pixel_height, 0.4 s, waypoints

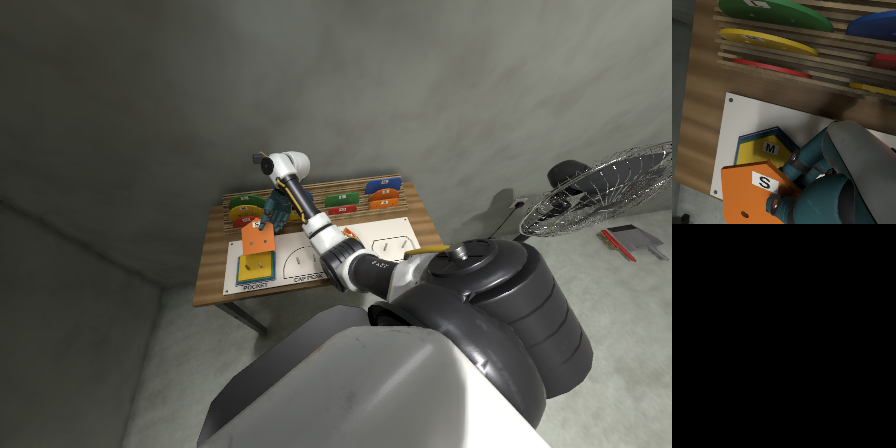R -230 583 398, -44 42 -80, -15 84 52, 0, tips 17 42 124, 21 56 127, 3 53 125, -12 50 121, -28 50 109. Base. Head -37 55. Camera 727, 0 82 57, 100 0 0

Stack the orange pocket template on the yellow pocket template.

R254243089480501497500t502540476i498470485m502489494r501496498l500500500 B500500500
